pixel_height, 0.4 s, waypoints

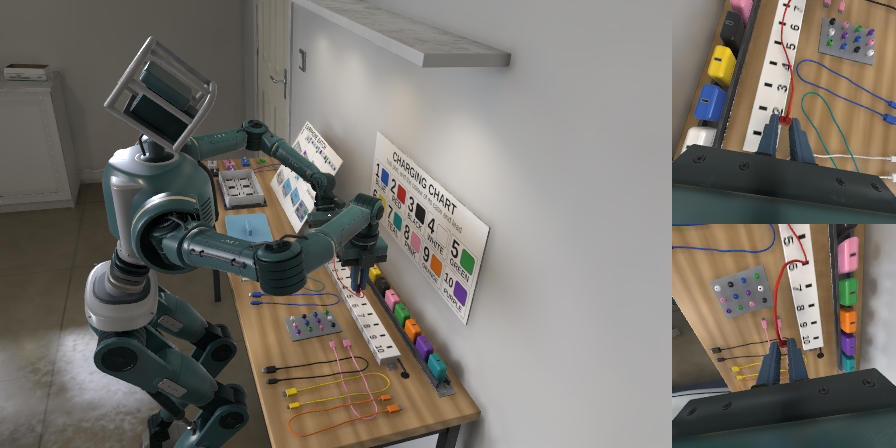R 102 734 1019, -1 100 -1, 95 1 31, 11. L 37 829 1320, 17 85 -51, -95 0 -32, 16. Base. Camera 910, 3 49 87, 100 -6 0

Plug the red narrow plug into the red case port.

R357284176500500500489 L332254066497500498485 B500500500
